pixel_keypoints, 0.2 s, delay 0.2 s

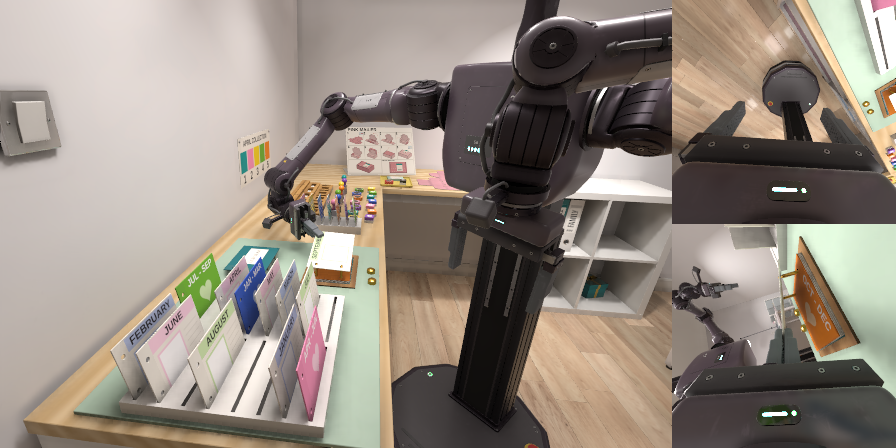R -48 33 962, 61 49 -62, -3 80 60, 1. L 221 79 484, 3 86 52, -61 -39 69, 110. Base. Camera 465, 3 -93 -36

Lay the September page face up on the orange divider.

R459497508482515497482540521 L673470500615550500700619500 B500500500
